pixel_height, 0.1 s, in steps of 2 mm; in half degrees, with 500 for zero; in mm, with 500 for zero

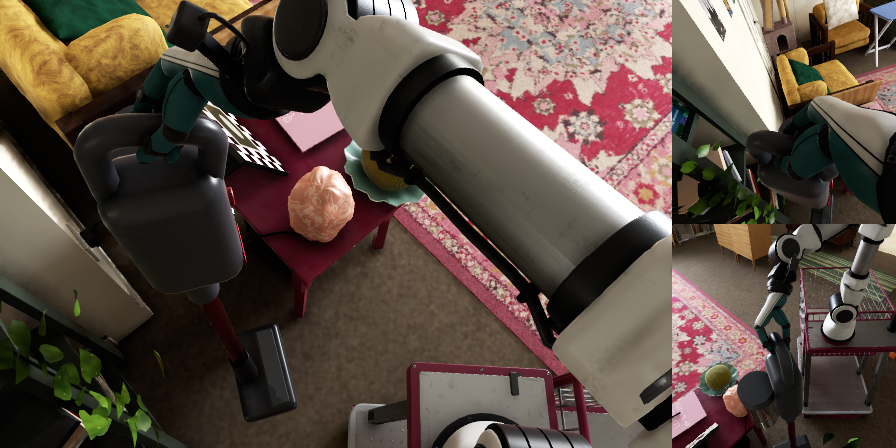R -144 416 258, -58 70 -42, -32 28 91, 3, tips 15 41 122, 22 65 125, 5 53 124, -12 53 122. Camera 1662, 6 91 41, 100 -7 0

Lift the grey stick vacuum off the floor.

done
